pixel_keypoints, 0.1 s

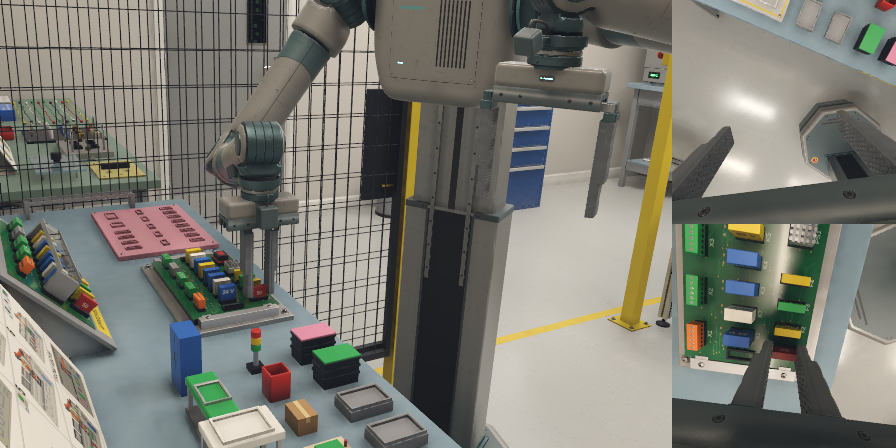R -137 112 1163, -4 95 30, 88 -11 47, 28. L 257 -35 849, -4 95 31, -86 -19 48, 128. Base. Camera 514, 4 -95 -30

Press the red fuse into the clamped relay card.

R423497500418594506428592494 L710320500 B500500500
